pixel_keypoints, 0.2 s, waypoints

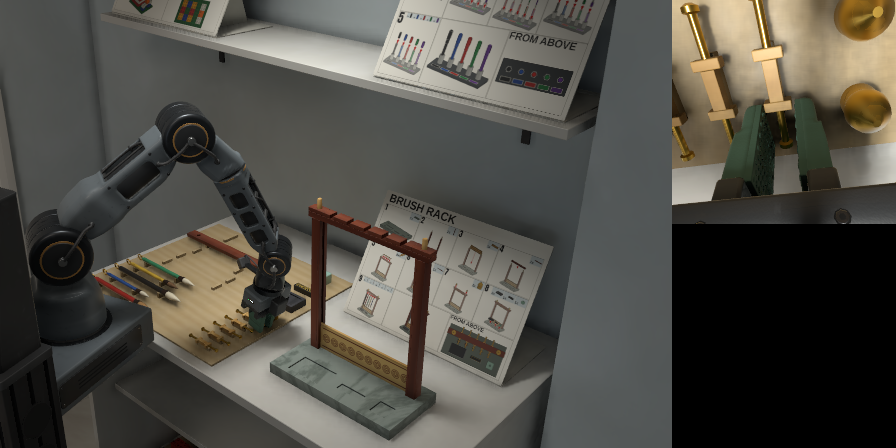R -167 216 1769, -22 79 57, 66 -31 69, 18. Base. Camera 986, 2 -90 -43

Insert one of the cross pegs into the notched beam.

R433583500421646504427641497 B500500500
